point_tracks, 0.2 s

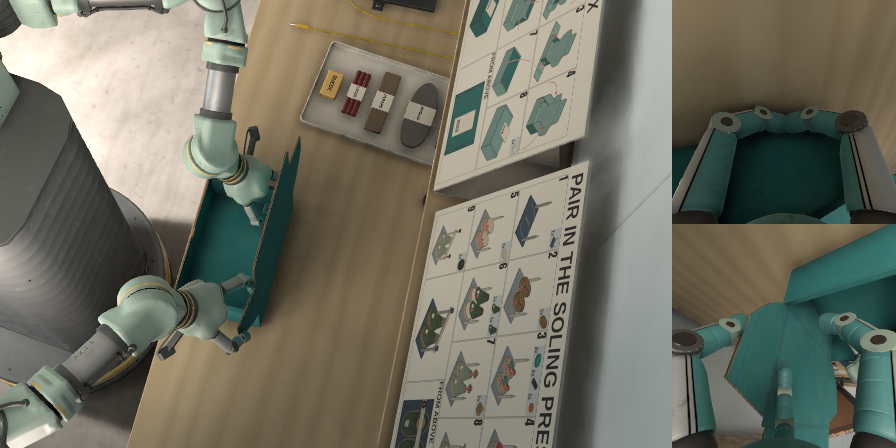R -167 145 1467, 44 10 89, -30 -92 25, 74, tips 0 -45 146, 39 23 147, -38 23 147. L -122 -49 1707, 40 32 86, 87 -43 -24, 4, tips 0 8 133, 3 -1 134, -17 -8 128. Base. Camera 1593, 4 -35 -94
0: (193.6, 308.6, 1.360)
1: (242.9, 335.9, 1.456)
2: (227.8, 282.9, 1.479)
3: (0.000, -0.045, 0.146)
4: (0.039, 0.023, 0.147)
5: (-0.038, 0.023, 0.147)
10: (242.3, 175.7, 1.604)
11: (277.6, 195.4, 1.704)
12: (267.2, 200.8, 1.710)
13: (0.000, 0.008, 0.133)
14: (0.003, -0.001, 0.134)
15: (-0.017, -0.008, 0.128)
base: (0.000, 0.000, 0.000)

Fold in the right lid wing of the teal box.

0: (183.7, 292.0, 1.370)
1: (230.7, 326.7, 1.462)
2: (232.3, 270.8, 1.479)
4: (0.040, 0.023, 0.146)
5: (-0.039, 0.022, 0.146)
10: (242.3, 178.0, 1.611)
11: (278.6, 197.1, 1.711)
12: (266.7, 203.3, 1.718)
13: (0.000, -0.009, 0.120)
14: (-0.020, 0.012, 0.111)
15: (-0.003, -0.002, 0.120)
